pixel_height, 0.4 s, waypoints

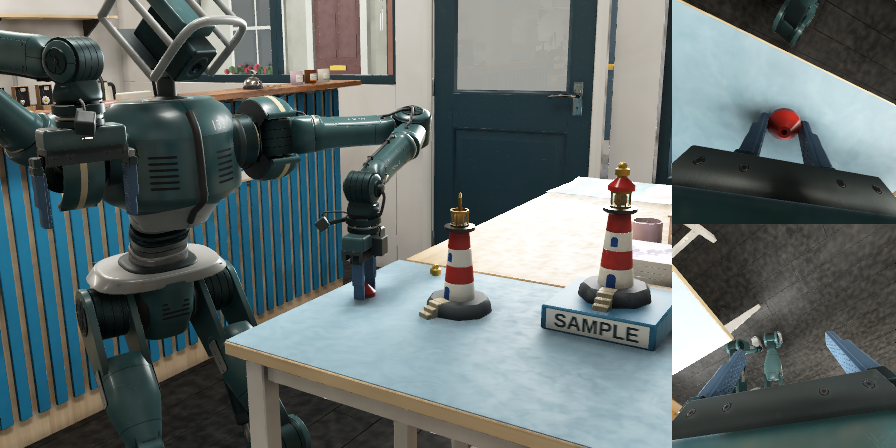R -351 223 1016, 0 100 0, -80 0 -59, 110. L 44 482 1411, 0 100 0, 44 0 90, 42. Base. Camera 497, -1 24 97, 100 3 0

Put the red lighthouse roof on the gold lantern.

R089212275 L364283027500500500490 B500500500
